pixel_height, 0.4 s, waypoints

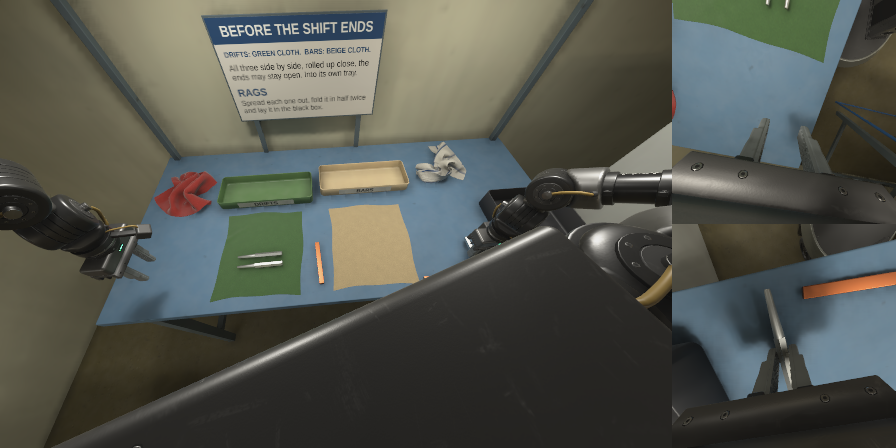R 437 642 303, 0 100 0, -99 0 -12, 15. L -475 528 209, 0 100 0, 10 0 -100, 40. Base. Head -23 57. Camera 669, 0 84 54, 100 0 0

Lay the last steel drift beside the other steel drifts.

R465248060500514500492 L144267141499499500500 B500500500 E501500
